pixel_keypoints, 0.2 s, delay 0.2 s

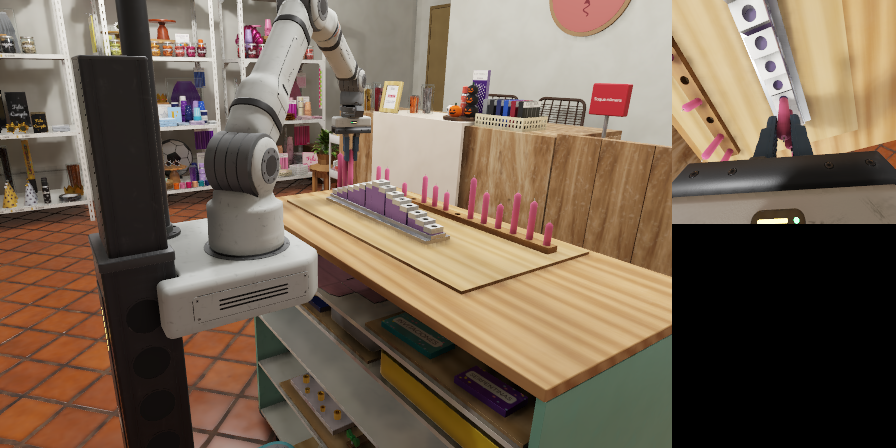R 45 -206 1436, -1 95 32, -95 9 -29, 15. Base. Camera 409, 1 -95 -31

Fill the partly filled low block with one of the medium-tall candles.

R514341501518400500509400502 B500500500
